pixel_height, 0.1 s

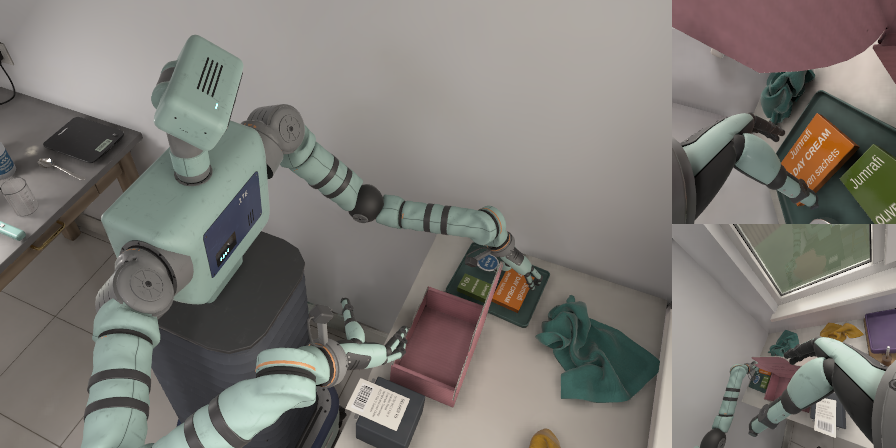R 36 765 485, 16 31 94, 86 42 -29, 81, tips 13 -10 103, 18 89 104, 3 90 105. L 410 1195 869, 12 97 21, -86 0 51, 81, tips 13 8 104, 18 -86 105, 4 -86 105. Base. Camera 1251, -2 75 66, 100 3 0

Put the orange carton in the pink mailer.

R373318486500500500500 L515282039500501499500t500499500i500500500m500500501 B500500500
